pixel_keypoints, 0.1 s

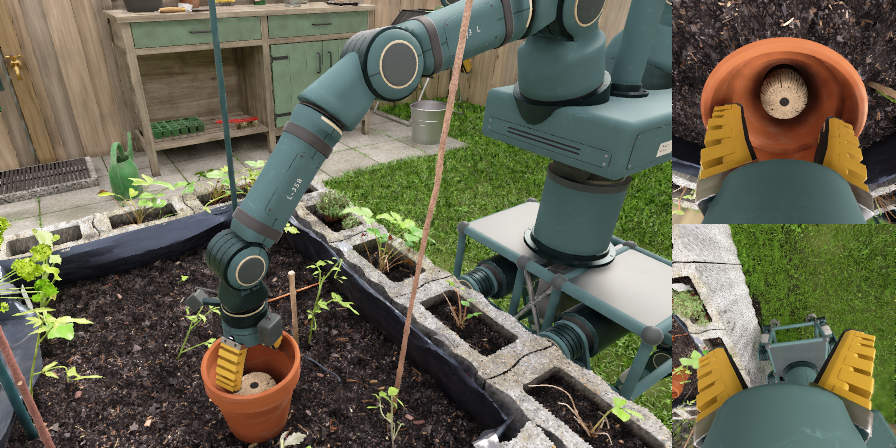R 302 -404 1233, 1 88 48, 86 -25 45, 87. L -134 219 720, 1 87 48, 48 -43 77, 72. Camera 672, 0 -88 -48

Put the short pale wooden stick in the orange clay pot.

R615206500 L405583476427650480398706476
